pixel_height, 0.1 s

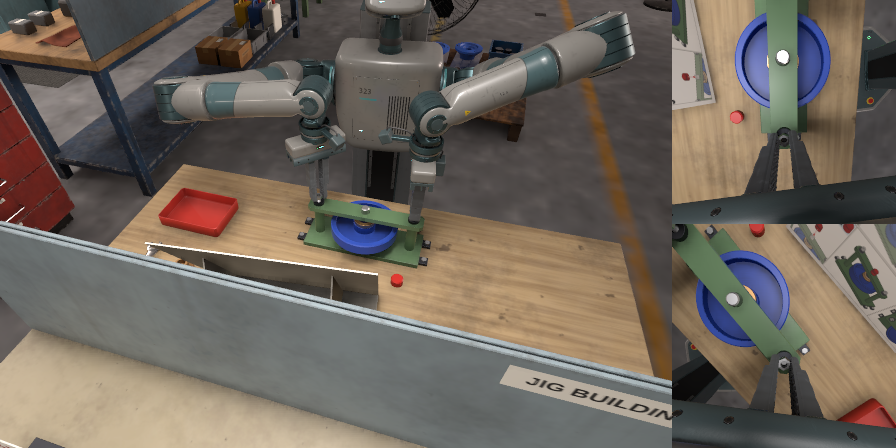R -51 675 795, 0 100 0, -89 0 -45, 16. L 179 675 726, 0 100 1, 16 -1 99, 16. Base. Camera 813, -1 70 71, 100 1 0

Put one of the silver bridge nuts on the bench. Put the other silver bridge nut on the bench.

R317189153500504500484 L416207153499503500484 B500500500
